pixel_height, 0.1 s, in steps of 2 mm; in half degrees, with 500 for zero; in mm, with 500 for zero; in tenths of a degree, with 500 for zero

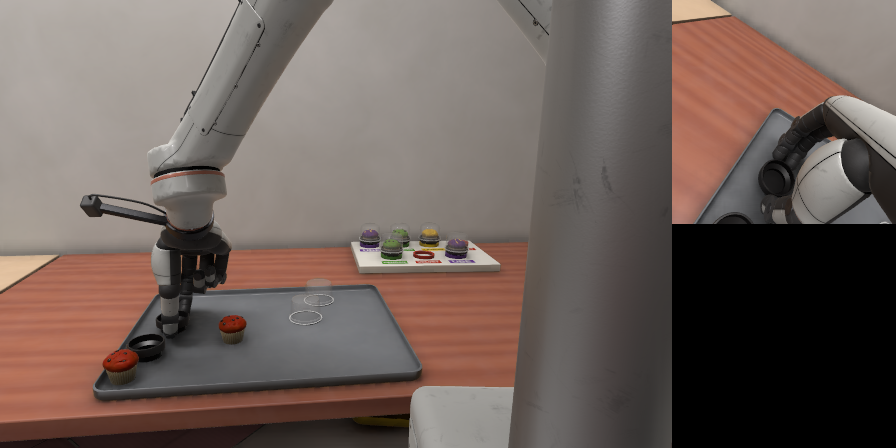R -263 313 700, -14 99 3, -18 -6 98, 47, tips 21 30 177, 34 100 178, 9 97 178, -14 57 94, -30 55 84. Base. Camera 1143, 0 22 97, 100 0 0

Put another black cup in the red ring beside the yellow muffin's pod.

R173313415500500500483t500510498i500496499m500500499r500500496l501500496 B500500500
